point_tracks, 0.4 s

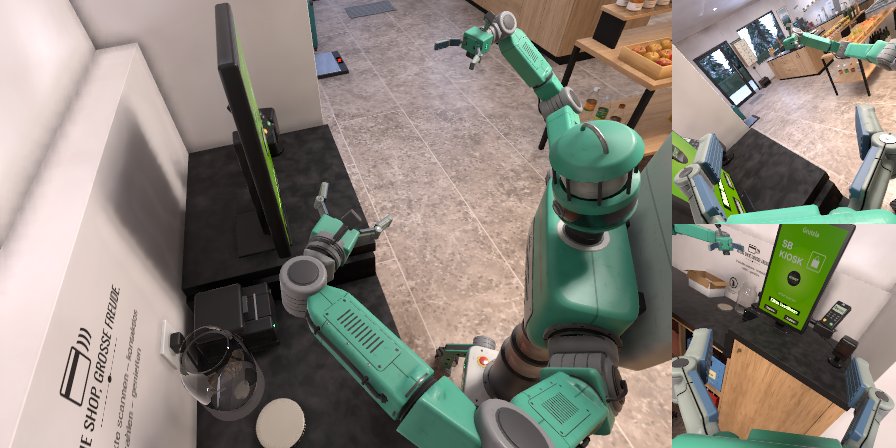R 343 -495 1141, -78 55 -31, -63 -62 47, 116. L 41 -42 743, 42 -64 64, 88 46 -11, 116. Base. Camera 965, -9 -67 -73
0: (478.2, 39.1, 1.179)
1: (469.5, 65.2, 1.109)
2: (434.1, 45.9, 1.173)
10: (329.3, 243.7, 0.666)
11: (387.9, 217.5, 0.735)
12: (325.1, 185.4, 0.751)
base: (0.000, 0.000, 0.000)

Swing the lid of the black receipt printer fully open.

0: (478.6, 38.9, 1.178)
1: (470.0, 65.0, 1.109)
2: (434.5, 45.8, 1.173)
10: (330.3, 243.3, 0.666)
11: (388.7, 217.1, 0.735)
12: (325.8, 185.0, 0.750)
base: (0.017, 0.013, -0.196)
